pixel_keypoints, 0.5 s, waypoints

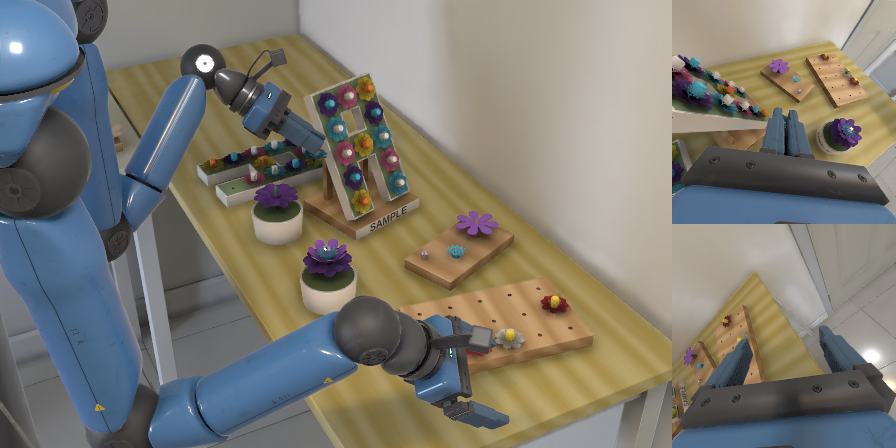R 193 199 1124, 71 36 61, 6 83 -56, 94. L -36 -139 1511, 82 54 19, -17 55 -82, 8. Base. Camera 922, -2 -83 -55

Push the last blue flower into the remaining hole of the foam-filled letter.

R589694500 L369303546425364547429351549 B500500500
